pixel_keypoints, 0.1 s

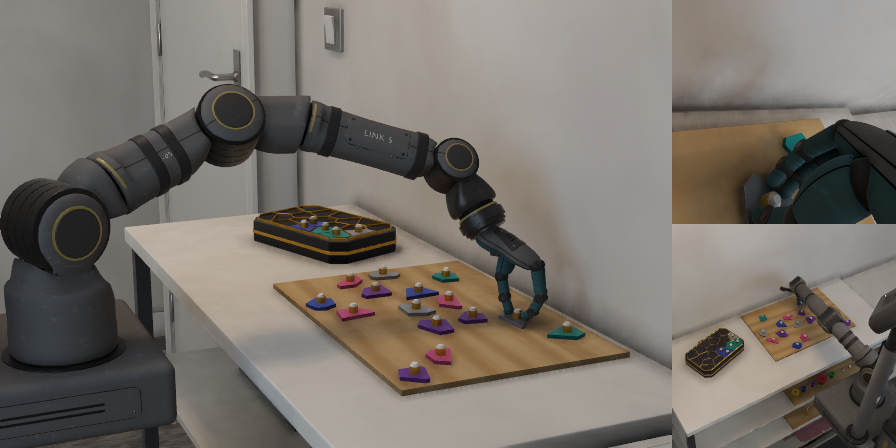R 250 116 1530, 1 97 24, 79 14 -59, 17, tips 13 24 105, 18 54 105, 4 54 106. Base. Camera 513, -1 -97 -24

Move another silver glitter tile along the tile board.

R684499500671623499691629501t499506500i500496501m500494500 B500500500
